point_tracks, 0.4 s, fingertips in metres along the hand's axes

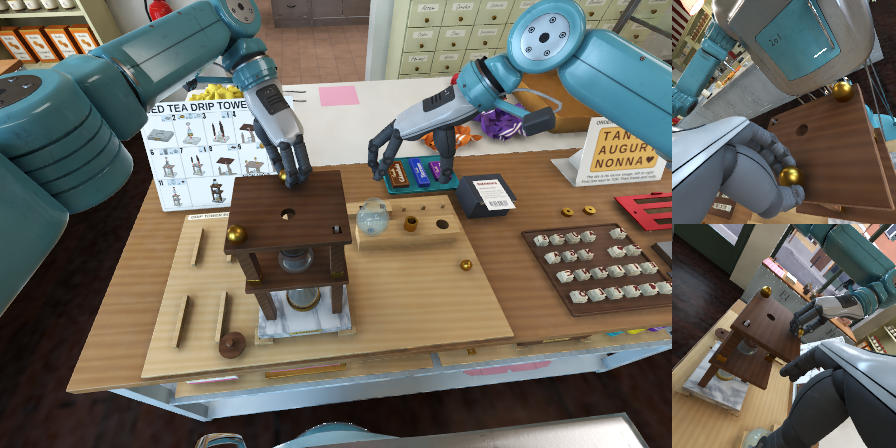R 117 -81 473, 0 63 77, -99 -13 10, 90, tips 15 -7 124, 23 96 127, 7 100 125. L -82 -85 497, 3 64 76, -67 -55 49, 19, tips 16 -30 124, 23 -65 125, 6 -63 125. Base. Camera 1438, 0 -63 -78
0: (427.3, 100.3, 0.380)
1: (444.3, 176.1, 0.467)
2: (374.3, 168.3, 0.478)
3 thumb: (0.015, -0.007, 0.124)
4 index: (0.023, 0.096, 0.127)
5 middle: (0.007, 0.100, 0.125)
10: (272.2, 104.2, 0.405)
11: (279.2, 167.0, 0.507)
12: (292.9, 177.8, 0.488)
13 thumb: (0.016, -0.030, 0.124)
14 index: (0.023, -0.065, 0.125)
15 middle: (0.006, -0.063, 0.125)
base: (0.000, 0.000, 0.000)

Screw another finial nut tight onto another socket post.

0: (427.8, 100.4, 0.379)
1: (444.7, 176.2, 0.467)
2: (374.5, 168.3, 0.478)
3 thumb: (0.015, -0.006, 0.124)
4 index: (0.024, 0.100, 0.125)
10: (273.4, 103.4, 0.405)
11: (282.0, 168.2, 0.503)
12: (289.8, 175.5, 0.490)
13 thumb: (0.015, -0.037, 0.122)
14 index: (0.023, -0.061, 0.124)
15 middle: (0.006, -0.061, 0.124)
